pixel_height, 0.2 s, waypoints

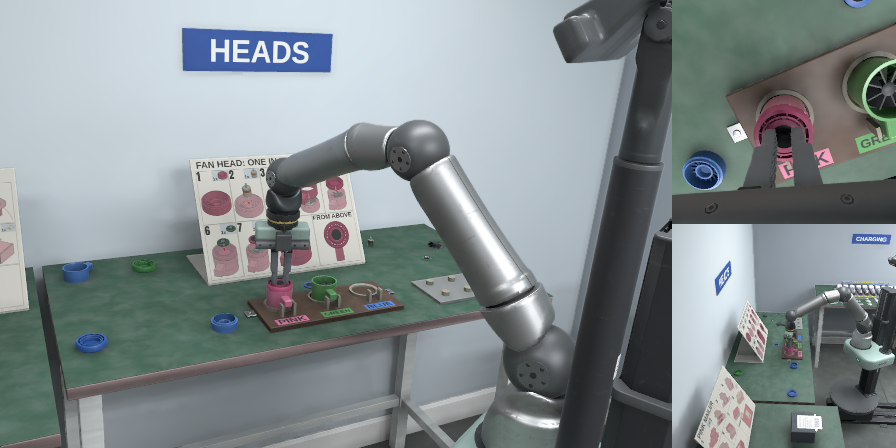R -85 566 1289, -1 100 1, 99 1 16, 13. Base. Camera 644, 2 32 95, 100 -6 0

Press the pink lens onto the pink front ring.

R279277077499500499500 B500500500
